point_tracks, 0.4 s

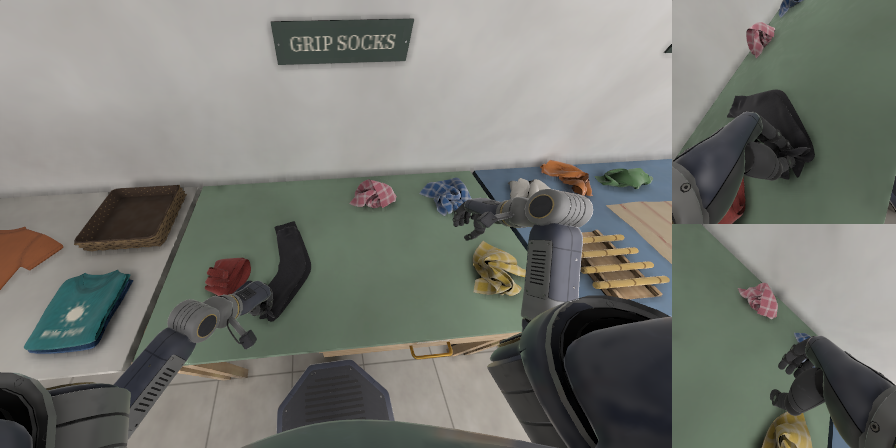R 360 15 634, 0 61 79, -21 -77 60, 33, tips 15 23 124, 21 71 125, 4 71 125, -12 71 122, -28 74 109. L -207 245 660, 0 61 79, -52 68 -53, 0, tips 16 -37 125, 22 -52 126, 4 -51 125, -13 -47 121, -28 -49 109. Base. Camera 1493, 0 -61 -79
0: (484.8, 198.8, 0.539)
1: (467.6, 236.0, 0.618)
2: (457.3, 221.2, 0.650)
3: (0.015, 0.023, 0.124)
4: (0.021, 0.071, 0.125)
5: (0.004, 0.071, 0.125)
6: (-0.012, 0.071, 0.122)
7: (-0.028, 0.074, 0.109)
10: (252.9, 291.2, 0.565)
11: (262.4, 309.4, 0.654)
12: (267.0, 303.4, 0.665)
13: (0.016, -0.037, 0.125)
14: (0.022, -0.052, 0.126)
15: (0.004, -0.051, 0.125)
16: (-0.013, -0.047, 0.121)
17: (-0.028, -0.049, 0.109)
base: (0.000, 0.000, 0.000)

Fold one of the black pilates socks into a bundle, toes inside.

0: (485.0, 198.7, 0.539)
1: (467.7, 235.9, 0.618)
2: (457.4, 221.1, 0.650)
3: (0.015, 0.022, 0.124)
4: (0.020, 0.072, 0.125)
6: (-0.013, 0.072, 0.122)
7: (-0.027, 0.073, 0.109)
10: (252.6, 284.8, 0.551)
11: (262.4, 304.3, 0.641)
12: (267.1, 298.3, 0.651)
13: (0.020, -0.072, 0.108)
14: (0.019, -0.032, 0.117)
15: (0.005, -0.042, 0.120)
16: (-0.013, -0.048, 0.121)
